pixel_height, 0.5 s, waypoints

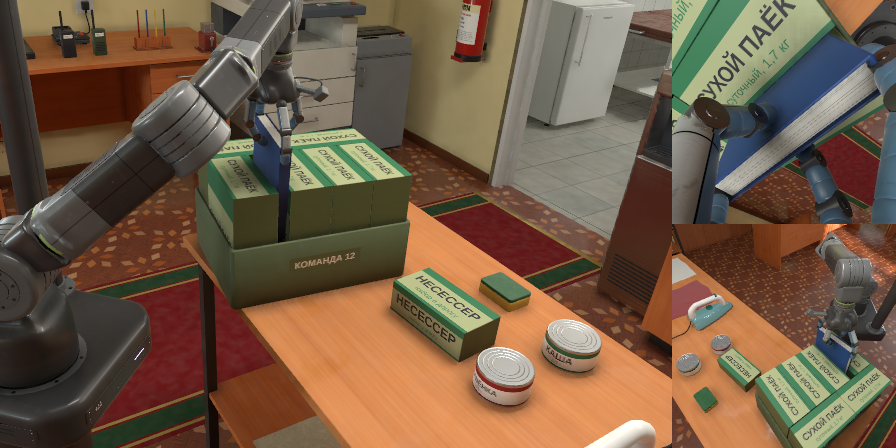R -95 469 1181, -4 100 9, -91 0 -41, 17, tips 0 -18 145, 76 0 148, 0 15 146, -77 0 147. Camera 796, 3 48 88, 100 -6 0

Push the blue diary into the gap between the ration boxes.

R268163268490500495485t500523487i450503498m499463474r551504497
